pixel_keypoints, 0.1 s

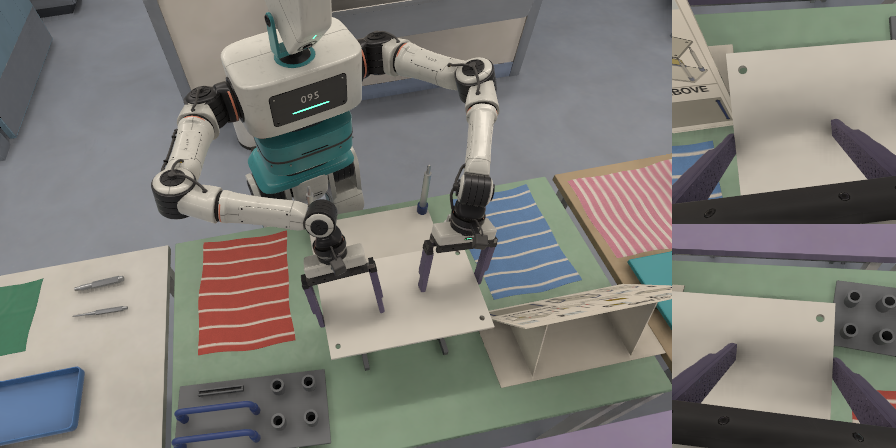R 34 203 1045, 25 83 51, -97 25 6, 128. L 268 135 1078, -3 78 62, -98 10 -18, 128. Base. Camera 1142, -5 -58 -81

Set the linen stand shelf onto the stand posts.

R503541466549593467485617468 L620500463578567464638558466 B500500500
